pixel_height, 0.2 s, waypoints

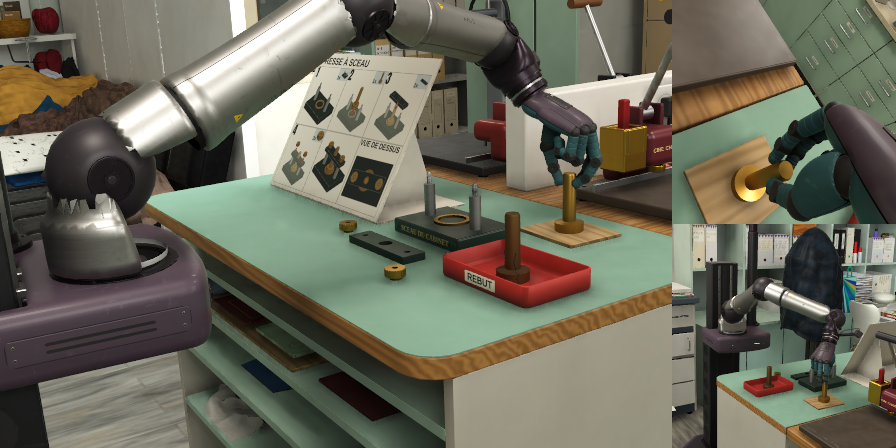R 338 293 1237, 0 100 0, 87 0 -50, 12, tips 15 32 124, 24 59 125, 6 60 125, -10 40 60, -21 39 54. Camera 382, -2 27 96, 100 7 0

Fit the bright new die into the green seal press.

R565164109500500500488t501516495i499494498m500491497r500501497l500502498
